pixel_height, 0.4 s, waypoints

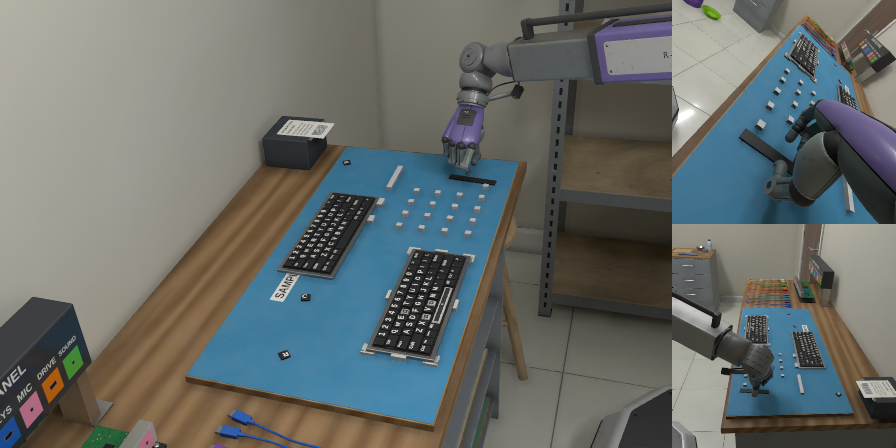R 215 837 1480, 0 100 -1, -42 -1 -91, 12, tips 17 26 104, 17 69 106, 6 36 87, -9 31 79, -18 32 70. Base. Camera 872, -4 54 84, 100 8 0

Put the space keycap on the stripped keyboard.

R469173030500500500499t500501500i500499499m500500500r500500499l500500501 B500500500
